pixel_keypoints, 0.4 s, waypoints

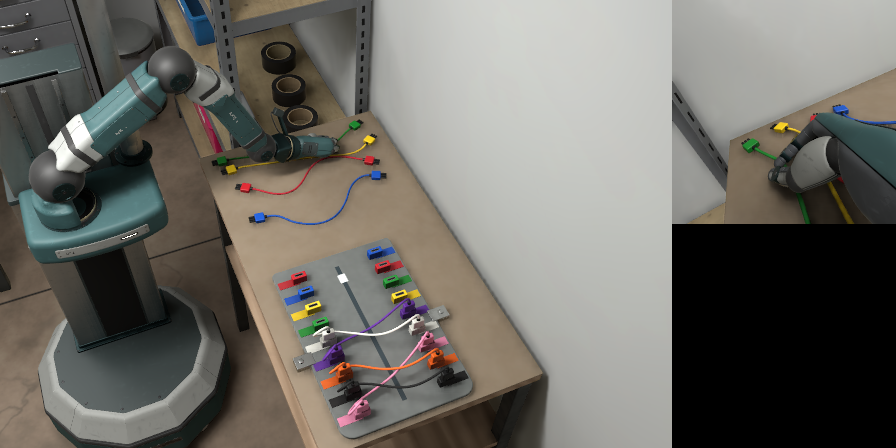R -19 -227 2058, 28 -25 93, 94 25 -22, 0, tips 16 38 125, 16 55 125, 6 44 74. Base. Camera 1434, 0 -65 -76

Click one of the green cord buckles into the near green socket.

R480390494491379494498381494t498501499i500500500m500500500 B500500500
